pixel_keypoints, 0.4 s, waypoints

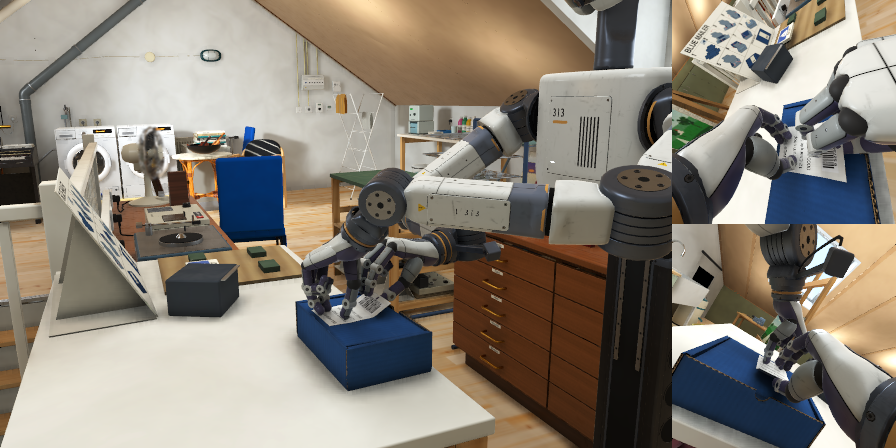R 64 115 959, -59 78 -21, -66 -62 -42, 18, tips 14 29 124, 24 62 125, 6 62 125, -10 40 60, -22 40 54. L -3 136 931, -1 98 21, 80 13 -58, 26, tips 15 -26 124, 24 -67 126, 6 -67 125, -10 -40 66, -22 -39 59. Base. Camera 1264, -3 -98 -22

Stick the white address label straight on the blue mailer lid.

R579517502547613503531591501t501497500i500501500m501501500r500500503l500500504 L498523502507634502488626499t501498500i500498500m500501500r500500499l500500500 B500500500
